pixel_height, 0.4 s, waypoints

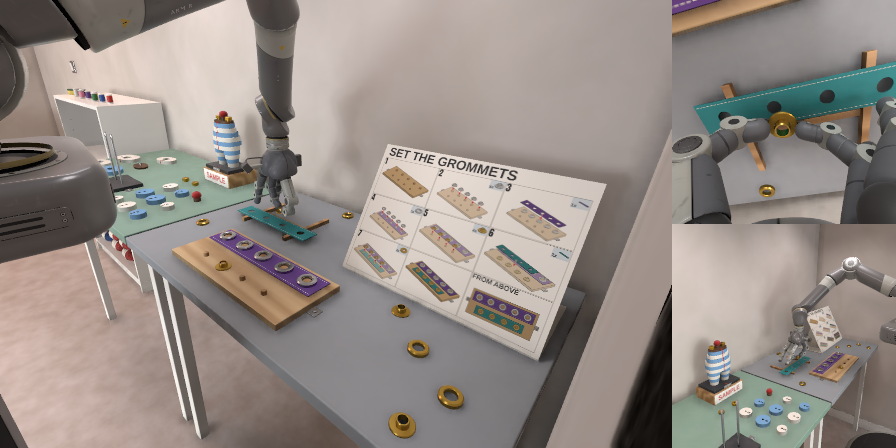R -148 381 930, 1 100 0, -53 0 85, 26, tips 0 -27 158, 30 110 168, 0 22 160, -30 111 167. Camera 435, 1 41 91, 100 -1 0

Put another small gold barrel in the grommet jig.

R254220053500494501485t500502500i500500500m500497500r500500500
